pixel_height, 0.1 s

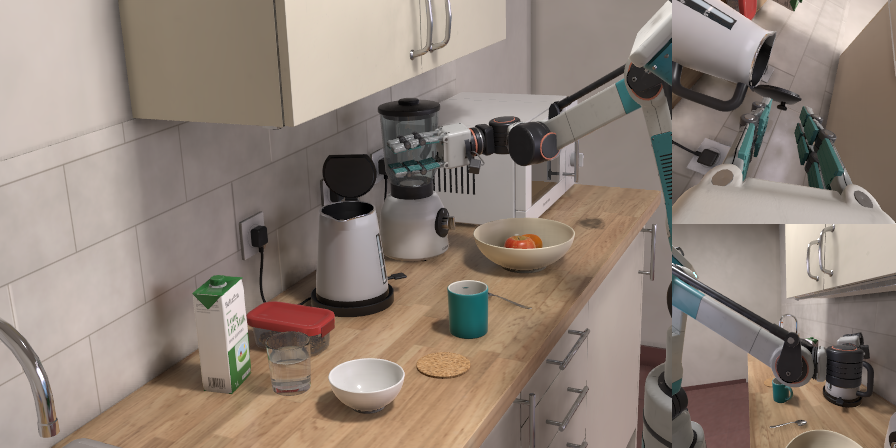R 108 520 2059, -96 7 -29, -2 -98 -19, 44. Camera 815, -2 31 95, 100 6 0

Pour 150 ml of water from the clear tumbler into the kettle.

R404165290515489500509
